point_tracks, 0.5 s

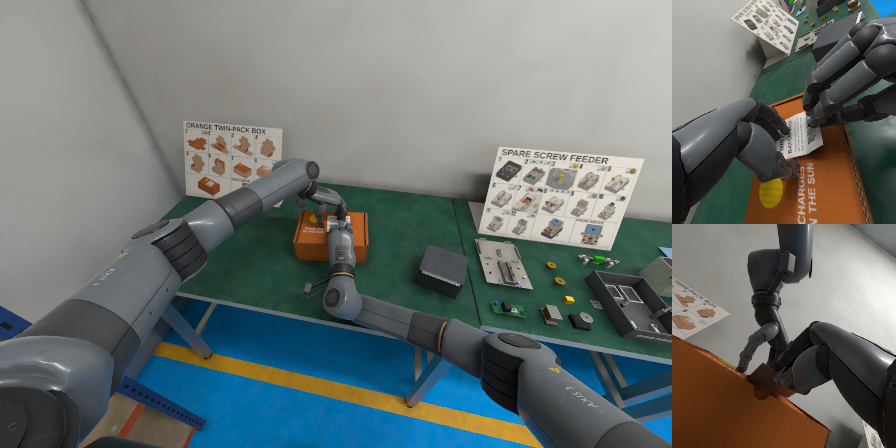R 4 22 744, 3 -33 94, 2 -94 -33, 0, tips 16 36 124, 24 52 124, 6 53 125, -13 48 120. L -15 -8 806, 4 75 66, -93 26 -24, 44, tips 17 -16 124, 26 -76 124, 6 -77 124, -15 -78 121. Base. Head 9 43. Camera 1443, 0 -73 -68
0: (335.3, 247.3, 0.631)
1: (336.2, 233.4, 0.747)
2: (336.4, 227.1, 0.740)
3: (0.016, 0.036, 0.124)
4: (0.024, 0.052, 0.124)
5: (0.006, 0.053, 0.125)
6: (-0.013, 0.048, 0.120)
10: (328.2, 189.4, 0.726)
11: (320.9, 223.0, 0.798)
12: (339.4, 217.9, 0.814)
13: (0.017, -0.016, 0.124)
14: (0.026, -0.076, 0.124)
15: (0.006, -0.077, 0.124)
16: (-0.015, -0.078, 0.121)
base: (0.000, 0.000, 0.000)
head: (0.159, 0.750)

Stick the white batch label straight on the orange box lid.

0: (335.2, 247.2, 0.631)
1: (336.0, 236.0, 0.750)
2: (336.3, 224.2, 0.738)
3: (0.017, 0.028, 0.123)
4: (0.025, 0.062, 0.124)
5: (0.006, 0.063, 0.125)
6: (-0.014, 0.061, 0.120)
10: (328.3, 192.5, 0.734)
11: (319.9, 225.7, 0.805)
12: (339.0, 220.7, 0.822)
14: (0.026, -0.081, 0.125)
15: (0.006, -0.078, 0.125)
16: (-0.016, -0.078, 0.121)
head: (0.162, 0.749)
